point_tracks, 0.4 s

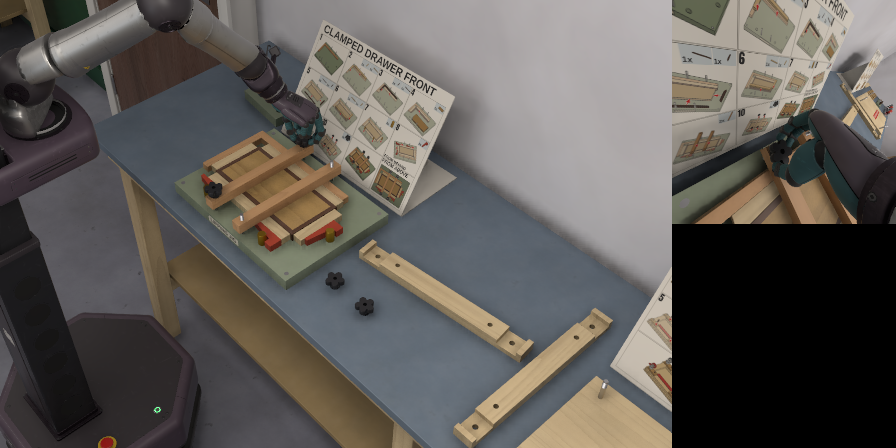R -75 -204 2093, 1 70 72, 97 16 -16, 29, tips 12 23 124, 25 69 125, 6 66 124, -10 43 56, -22 41 51. Base. Camera 1440, 0 -70 -71
0: (301.2, 95.0, 2.007)
1: (292.8, 134.5, 2.097)
2: (313.1, 137.4, 2.089)
3: (0.012, 0.023, 0.124)
4: (0.025, 0.069, 0.125)
5: (0.006, 0.066, 0.124)
6: (-0.010, 0.043, 0.056)
7: (-0.022, 0.041, 0.051)
base: (0.000, 0.000, 0.000)

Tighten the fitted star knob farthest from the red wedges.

0: (301.2, 94.8, 2.007)
1: (287.1, 133.4, 2.100)
2: (318.6, 138.3, 2.087)
3: (0.016, 0.009, 0.124)
4: (0.024, 0.084, 0.125)
5: (0.007, 0.081, 0.125)
6: (-0.010, 0.042, 0.059)
7: (-0.022, 0.040, 0.054)
